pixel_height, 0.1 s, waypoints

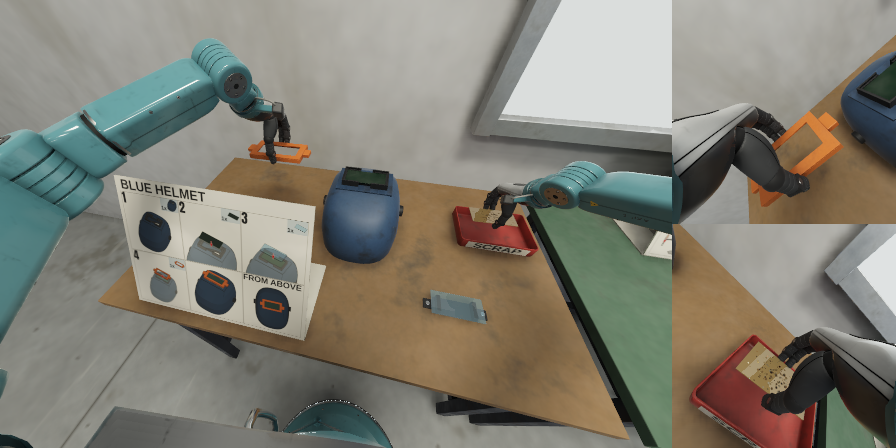R 444 456 440, 0 100 2, 20 -2 98, 54, tips 16 12 124, 24 81 125, 6 81 125. L -144 299 523, 0 100 2, -21 2 -98, 67, tips 15 -4 124, 20 -86 125, 4 -86 126. Base. Camera 535, 0 75 67, 100 0 0

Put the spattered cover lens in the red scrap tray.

R494217068500500499486t500505500i500497499m500497499 L279148236500500500484t500491500i500505500m500505499 B500500500
